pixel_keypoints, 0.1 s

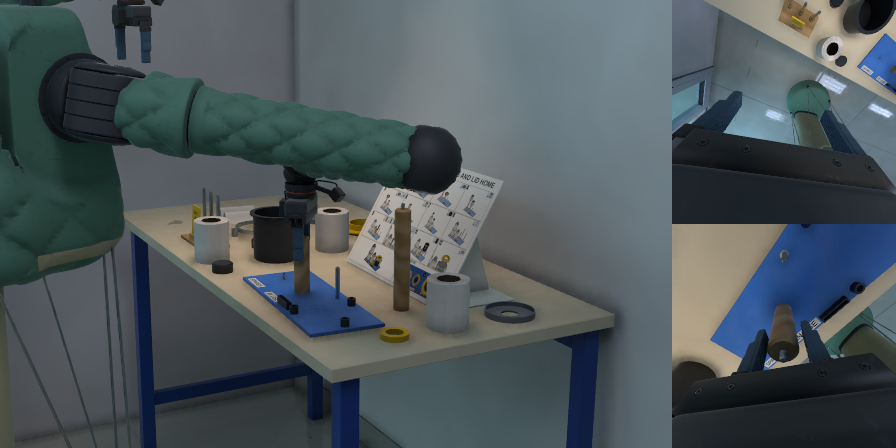R -73 59 2216, 0 97 24, -20 23 -95, 46. L -485 -401 2482, 0 97 24, 63 19 -75, 110. Base. Camera 697, 0 -97 -24

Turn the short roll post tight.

R465458500460534499469545500 L296173500 B500500500
